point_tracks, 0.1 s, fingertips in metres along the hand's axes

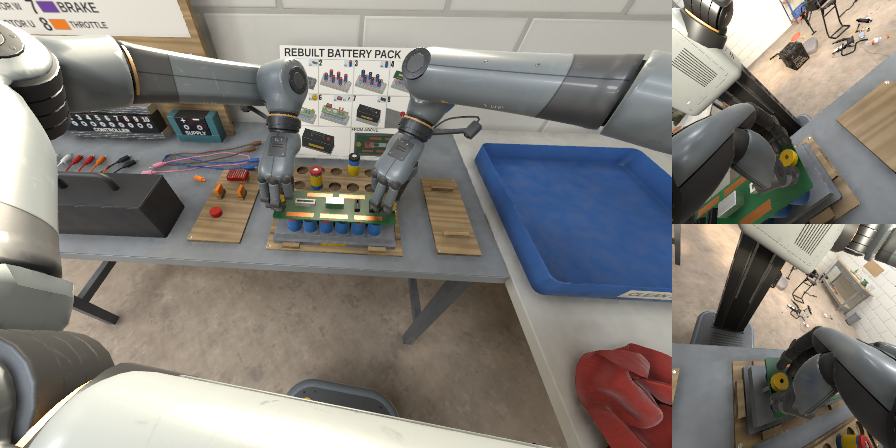R 120 -48 534, 0 62 78, -66 59 -47, 33, tips 14 22 123, 26 70 124, 6 72 124, -13 42 59. L -124 -60 543, 0 63 78, 12 -77 63, 30, tips 17 -24 124, 26 -70 124, 6 -70 125, -13 -40 67. Base. Head 9 52. Camera 496, 0 -62 -78
0: (402.5, 154.2, 0.440)
1: (397.2, 194.4, 0.546)
2: (383.6, 207.7, 0.521)
3 thumb: (0.014, 0.022, 0.123)
4 index: (0.026, 0.070, 0.124)
5 middle: (0.006, 0.072, 0.124)
6 ring: (-0.013, 0.042, 0.059)
10: (266.7, 148.5, 0.450)
11: (281.5, 188.0, 0.559)
12: (275.5, 203.8, 0.528)
13 thumb: (0.017, -0.024, 0.124)
14 index: (0.026, -0.070, 0.124)
15 middle: (0.006, -0.070, 0.125)
16 ring: (-0.013, -0.040, 0.067)
base: (0.000, 0.000, 0.000)
head: (0.158, 0.901)

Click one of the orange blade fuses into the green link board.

0: (403.0, 153.8, 0.439)
1: (397.6, 194.2, 0.545)
2: (384.0, 207.4, 0.521)
3 thumb: (0.016, 0.022, 0.123)
4 index: (0.026, 0.071, 0.124)
5 middle: (0.006, 0.071, 0.124)
6 ring: (-0.013, 0.041, 0.064)
10: (266.6, 148.0, 0.449)
11: (281.5, 187.7, 0.558)
12: (275.4, 203.5, 0.527)
